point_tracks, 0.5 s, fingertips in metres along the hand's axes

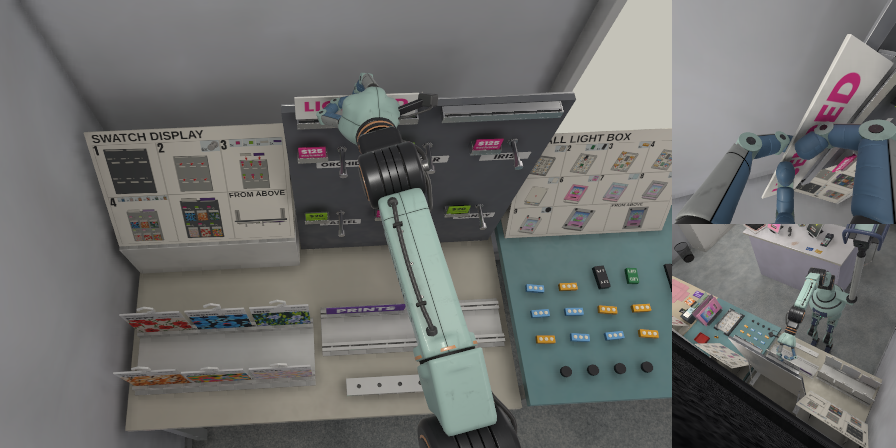R 34 -223 919, -15 -64 76, -18 77 61, 20, tips 0 15 130, 17 11 109, -16 11 108. Base. Camera 1425, 0 -41 -91
0: (370.7, 123.1, 0.828)
1: (358.8, 74.2, 0.906)
2: (353.7, 97.1, 0.931)
3 thumb: (0.000, 0.015, 0.130)
4 index: (0.017, 0.011, 0.109)
5 middle: (-0.016, 0.011, 0.108)
base: (0.000, 0.000, 0.000)

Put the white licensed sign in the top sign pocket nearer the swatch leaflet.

0: (370.9, 121.7, 0.830)
1: (359.3, 71.1, 0.906)
2: (353.6, 97.0, 0.934)
3 thumb: (0.000, 0.025, 0.118)
4 index: (0.017, 0.010, 0.109)
5 middle: (-0.016, 0.010, 0.108)
